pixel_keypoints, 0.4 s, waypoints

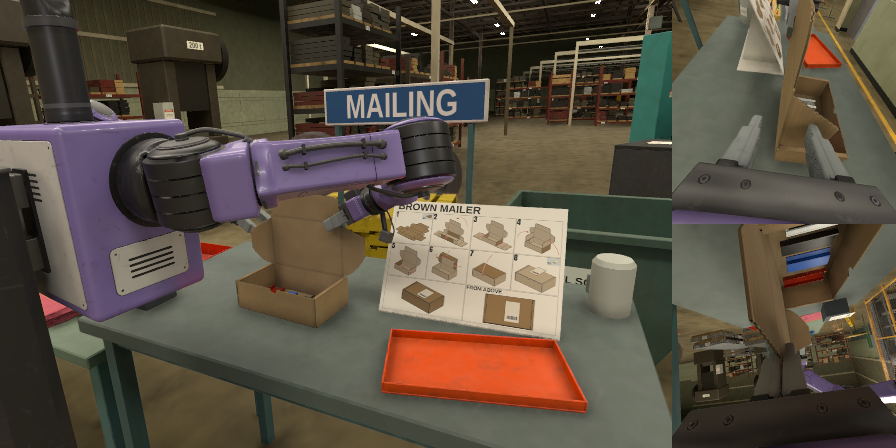R -11 0 1030, -70 39 59, -54 24 -80, 6. L -193 13 1154, 74 58 -34, -55 24 -80, 55. Base. Camera 476, -4 -96 -27

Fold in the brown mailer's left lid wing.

R531468500496497498492500504 L408470480429513482446503478 B500500500
